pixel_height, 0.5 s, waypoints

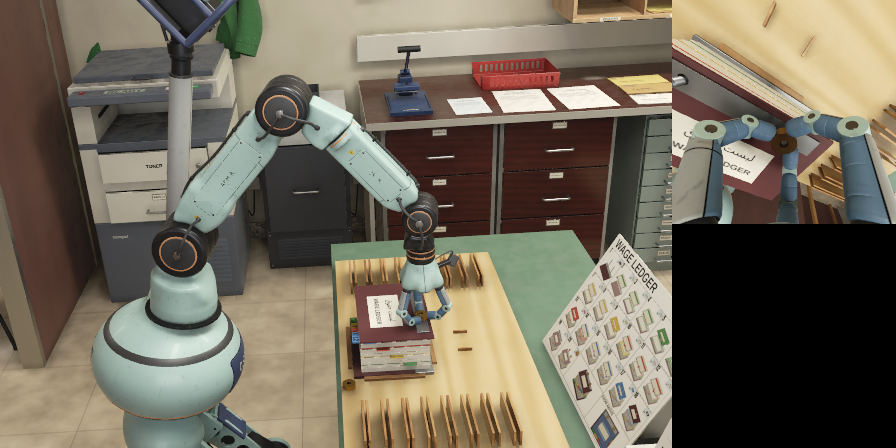R 134 944 1459, 1 100 0, 8 0 -100, 20, tips 0 -18 131, 17 1 130, -12 15 131. Base. Camera 1058, -2 44 90, 100 5 0

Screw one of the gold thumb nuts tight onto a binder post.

R421318113500495500485t500510494i478509489m508474486 B500500500
